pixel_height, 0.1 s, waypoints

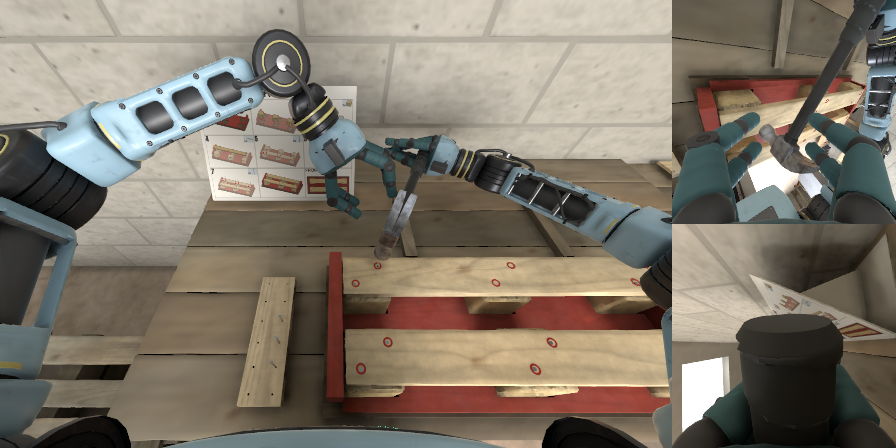R 138 320 501, -90 -4 44, -8 99 -7, 0, tips 18 21 128, 19 30 141, -19 13 140, -19 -11 140. L 58 285 296, 57 79 -19, 82 -55 16, 50, tips 19 33 131, 19 -33 131, -19 -33 131, -19 33 131. Base. Head 0 50. Camera 489, 0 77 63, 100 0 0

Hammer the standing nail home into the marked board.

R395143170495499501500t500532465i500439478m500492499r500501499 L373189210507512499500t500500500i500500500m500500500r500500500 B500501500 E500500
